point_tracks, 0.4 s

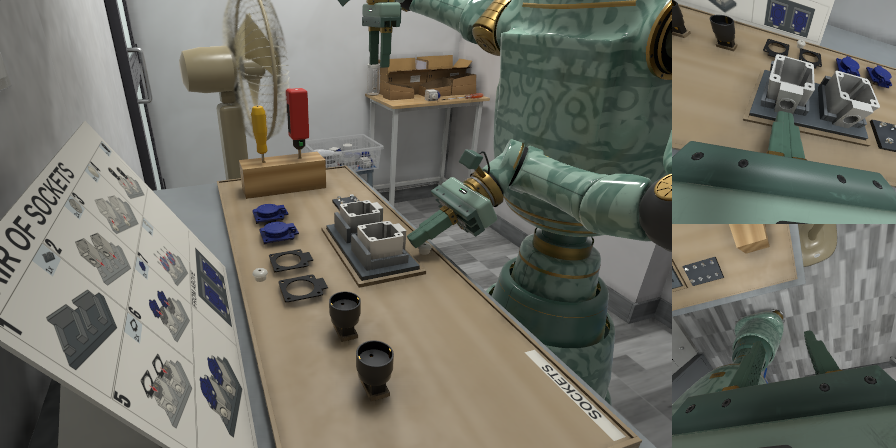R 102 -384 1026, 2 90 45, -31 -42 85, 54. L 136 24 736, -81 58 -1, -32 -43 85, 0. Base. Camera 1236, -2 -90 -44
0: (379.7, 2.4, 0.973)
1: (384.7, 61.2, 0.995)
2: (372.2, 58.1, 1.058)
10: (473.4, 195.9, 0.736)
11: (412.9, 234.8, 0.744)
12: (418.5, 240.2, 0.727)
base: (0.000, 0.000, 0.000)

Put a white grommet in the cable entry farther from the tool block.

0: (379.6, 2.4, 0.973)
1: (384.6, 61.3, 0.995)
2: (372.2, 58.1, 1.058)
10: (465.4, 196.9, 0.733)
11: (404.7, 236.0, 0.740)
12: (410.1, 241.5, 0.724)
